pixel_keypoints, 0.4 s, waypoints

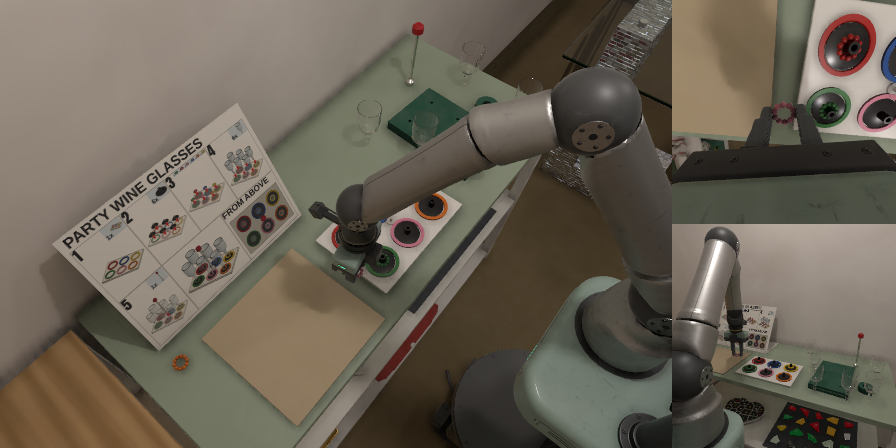R 39 90 1000, 0 52 85, 48 -75 46, 30. Camera 976, -1 -53 -85

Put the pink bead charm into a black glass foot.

R563465555552523553562503546
